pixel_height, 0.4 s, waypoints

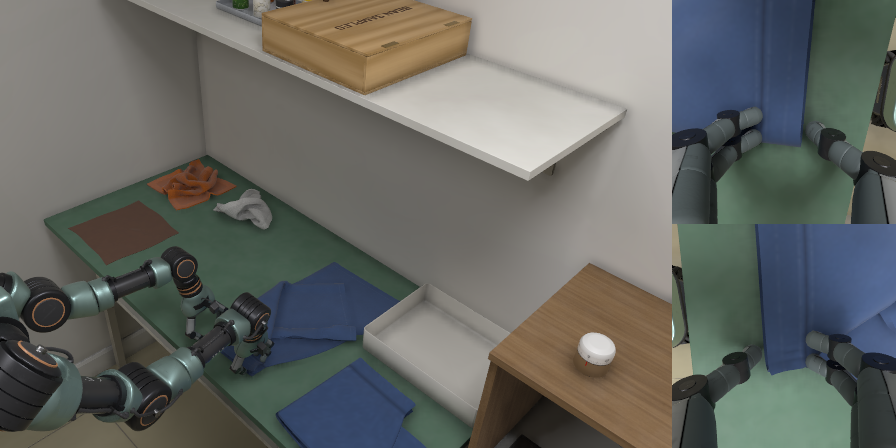R -161 1214 1106, -5 96 27, 65 -17 74, 39, tips 0 -29 146, 12 28 146, -12 28 147. L -273 1215 1205, 27 96 -1, -64 18 -75, 39, tips 0 29 145, 12 -27 146, -12 -28 147. Base. Camera 1243, 2 58 81, 100 -4 0

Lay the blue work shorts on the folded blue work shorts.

R251364021500500500501t500500500i500500500m500501500 L211333021500500500499t500500500i500499500m500501500 B500501500
